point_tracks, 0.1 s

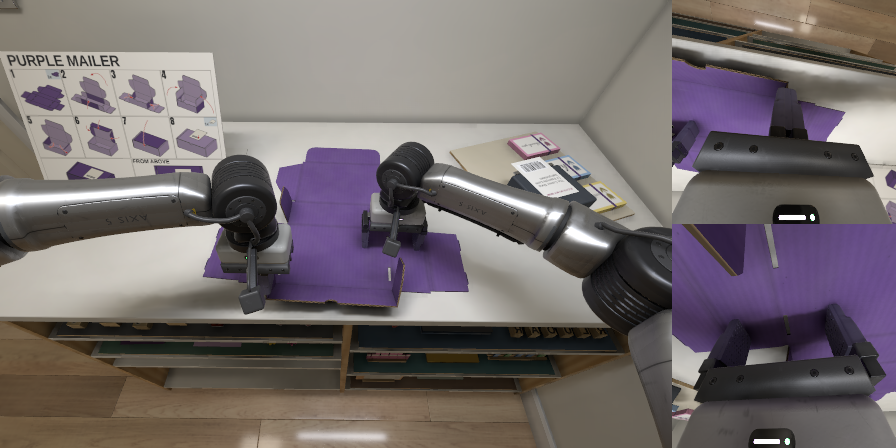R 112 30 620, -1 68 74, -100 -4 3, 94. L -113 91 485, 0 74 67, -100 -2 1, 0. Base. Head 1 52. Camera 524, 0 -62 -79
0: (399.0, 194.1, 0.532)
1: (417.4, 239.0, 0.619)
2: (361.8, 236.7, 0.622)
10: (250.5, 224.7, 0.404)
11: (258.1, 279.6, 0.485)
12: (270.5, 279.8, 0.485)
base: (0.000, 0.000, 0.000)
head: (0.015, 0.909)

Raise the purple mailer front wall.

0: (397.8, 200.6, 0.544)
1: (416.5, 244.3, 0.629)
2: (361.7, 243.1, 0.631)
10: (251.6, 217.6, 0.412)
11: (259.6, 268.8, 0.499)
12: (271.9, 269.1, 0.499)
head: (0.017, 0.907)
